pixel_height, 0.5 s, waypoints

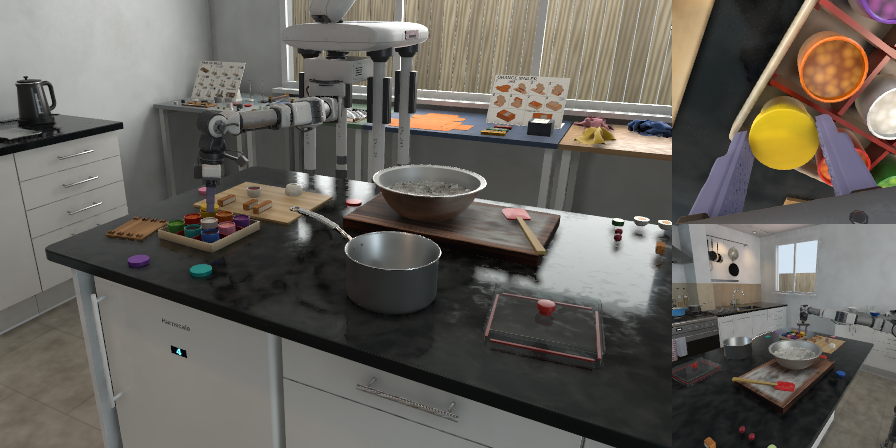R -349 503 1468, -10 99 -2, 23 0 -97, 47. Base. Camera 557, 0 36 93, 100 0 0

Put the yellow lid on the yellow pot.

R208205049500500500490 B500500500
